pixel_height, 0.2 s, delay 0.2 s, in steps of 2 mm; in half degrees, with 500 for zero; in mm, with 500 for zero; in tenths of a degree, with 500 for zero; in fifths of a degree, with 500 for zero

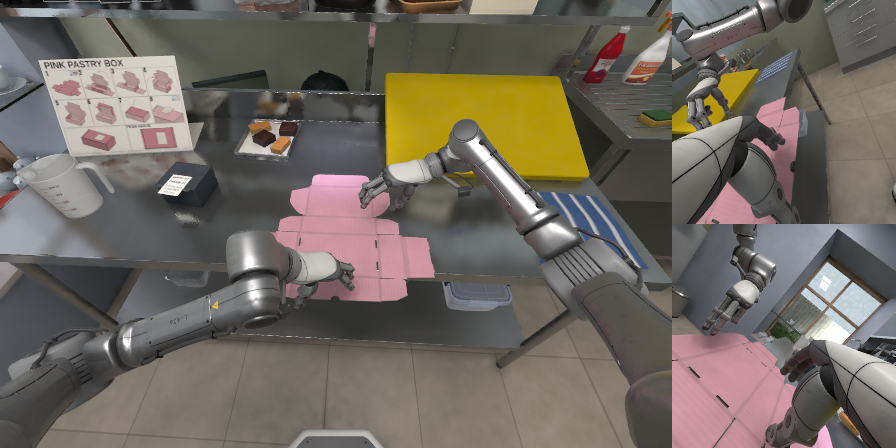R 114 540 535, -43 90 0, -89 -43 -14, 72, tips 12 8 134, 26 98 135, 6 95 135, -11 43 71. L -25 585 304, 1 100 1, -87 1 -49, 104, tips 9 10 133, 26 -112 135, 6 -113 135, -11 -43 71. Base. Head 0 49. Camera 1477, 0 75 66, 100 0 0

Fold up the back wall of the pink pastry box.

R382201467512491524481t501508500i500488500m500489500r500500501 L324294446t500500500m500500500r500499500 B500500500 E501500
